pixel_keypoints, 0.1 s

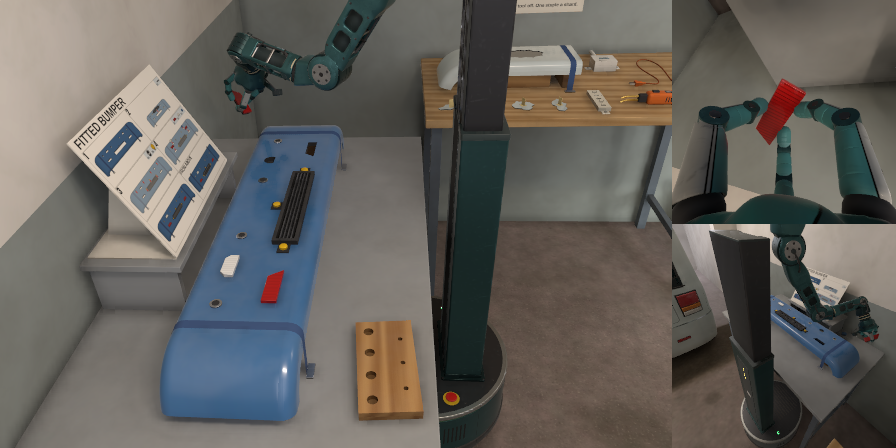R -292 -368 1769, -42 50 76, -75 28 -60, 34, tips 0 -30 153, 19 11 150, -20 12 151. Base. Camera 845, -6 -83 -56

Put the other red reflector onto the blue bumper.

R420280496411318493399318500t500511496i495497498m504494497
